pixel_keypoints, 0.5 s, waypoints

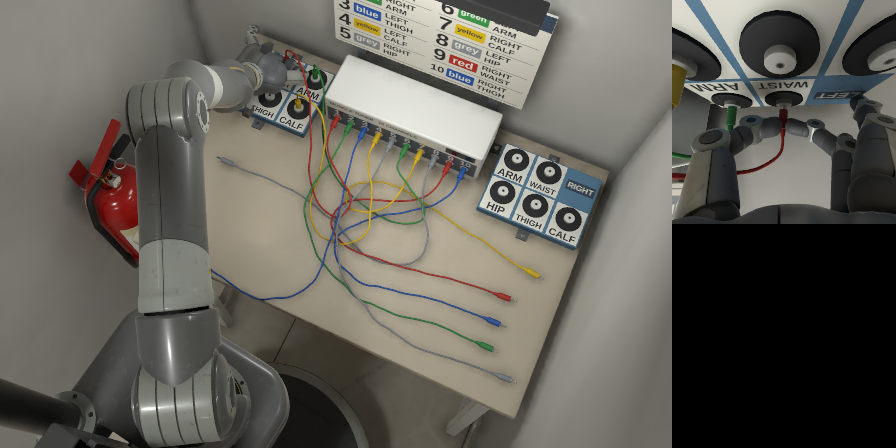R -115 -367 1660, 34 -37 86, -87 -47 15, 4, tips 0 -15 159, 30 95 177, 0 12 162, -30 95 176. Base. Camera 1470, -3 -36 -93

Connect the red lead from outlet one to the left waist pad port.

R425273502451260502445255502t500514491i500500500m500478486r500500500 B500500500
